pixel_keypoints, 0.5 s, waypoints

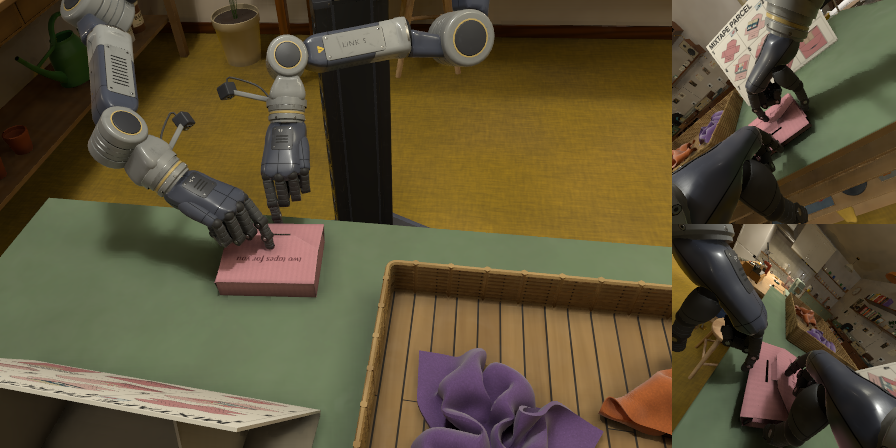R -143 25 880, 30 74 60, 88 4 -48, 50, tips 15 3 124, 14 93 125, 6 43 74, -10 40 66, -21 39 59. L -91 -35 960, 7 77 63, 9 -64 77, 56, tips 15 3 124, 15 -92 126, 6 -44 74, -10 -40 66, -21 -39 60. Base. Camera 661, -8 -71 -70

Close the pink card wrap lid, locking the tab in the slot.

R376434501395522498423525507t501502501i502489501m500500500r500501500l500500500 L437376503451444506443489500t499500500i501483495m500500500r500500500l500500500 B500500500
